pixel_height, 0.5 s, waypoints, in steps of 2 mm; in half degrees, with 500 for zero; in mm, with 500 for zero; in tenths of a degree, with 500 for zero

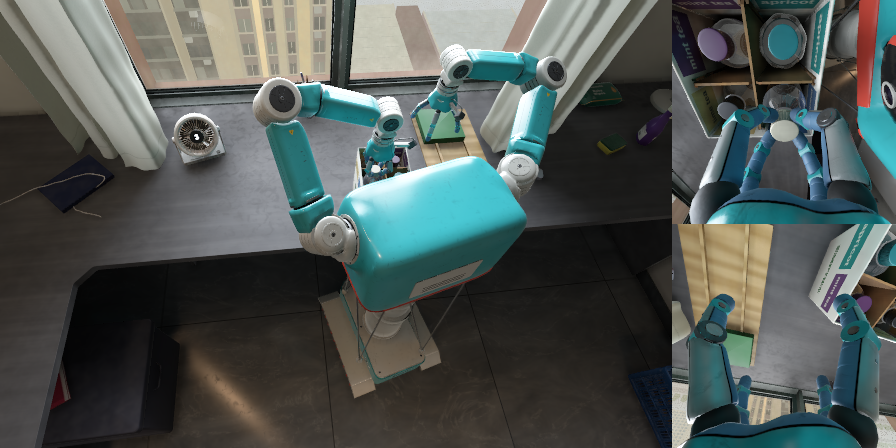R 344 853 866, 1 100 0, -91 1 40, 126, tips 0 -71 123, 71 0 123, 0 71 123, -71 0 123. L 158 904 716, -1 100 -2, 74 -1 -67, 26, tips 0 18 123, 18 0 123, 0 -21 124, -22 0 123. Base. Camera 1930, 3 87 50, 100 -4 0

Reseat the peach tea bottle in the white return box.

R434121539i501500499m500500500r500500500 L374176495500500501486t500496498i495499498m498508496r508500497 B500500500
